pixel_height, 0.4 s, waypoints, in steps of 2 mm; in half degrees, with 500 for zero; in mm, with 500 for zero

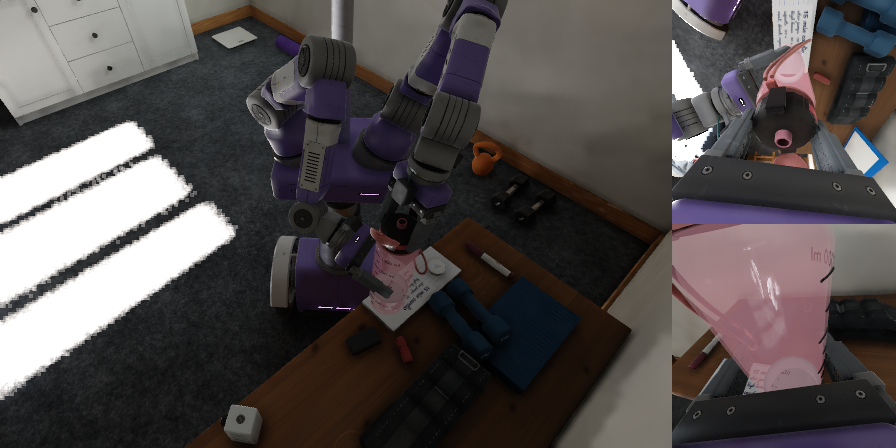R 124 717 470, 82 32 -48, -51 -1 -86, 87. L 117 574 474, -23 96 -14, 52 0 -85, 72. Camera 1691, 0 76 65, 100 0 0

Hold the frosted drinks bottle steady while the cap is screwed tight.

R394273487500500499491 L400229558500600499490
